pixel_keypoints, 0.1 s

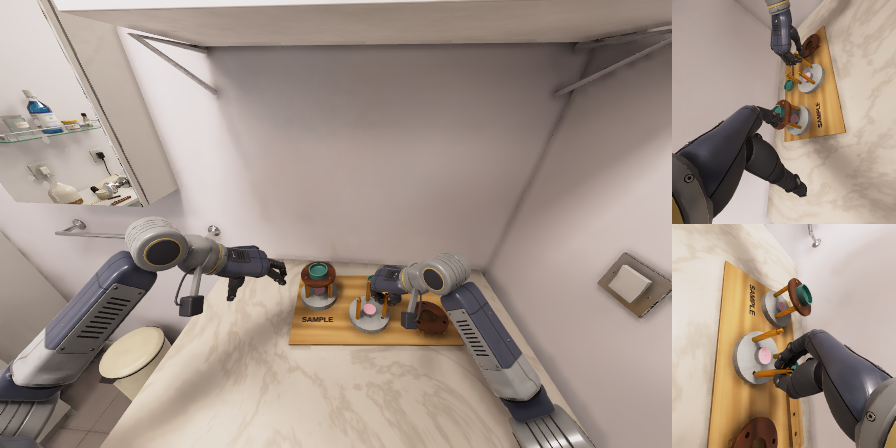R 136 208 611, 17 68 71, -83 -29 48, 7, tips 15 35 124, 23 57 125, 7 58 125, -10 40 64, -22 39 57. L -184 148 524, -10 67 74, -90 26 -36, 96, tips 15 12 123, 23 -106 124, 6 -106 125, -10 -40 66, -21 -39 60. Base. Camera 608, 0 -85 -53

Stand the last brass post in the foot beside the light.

R547578504551614507545609501t500502499i500499500m500498500r500500500l500500500 L412551500t500500500i500500500m500500500r500500500l500500500
